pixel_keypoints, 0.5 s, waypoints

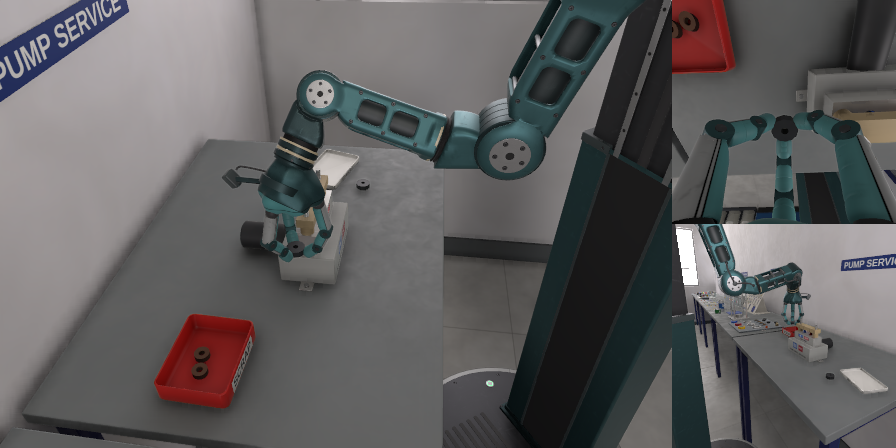R -63 37 862, 2 78 62, 67 -47 57, 23, tips 0 -19 152, 18 10 152, -16 9 152. Base. Camera 687, -3 -78 -62

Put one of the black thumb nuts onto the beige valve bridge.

R460367519462472521469457516t500511495i485491492m515491492 B500500500
